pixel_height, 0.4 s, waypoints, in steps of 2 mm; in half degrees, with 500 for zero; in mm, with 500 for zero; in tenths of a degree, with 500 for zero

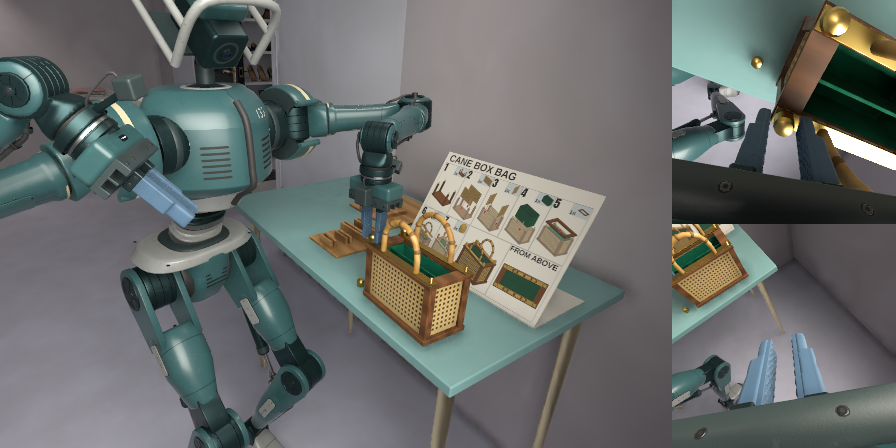R -186 202 497, 70 71 7, 12 -1 -99, 17. L 87 383 832, 0 100 0, 66 0 -75, 26. Base. Camera 1321, 1 40 92, 100 -2 0

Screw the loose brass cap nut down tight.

R183211559 L372234469500501500491 B500500500
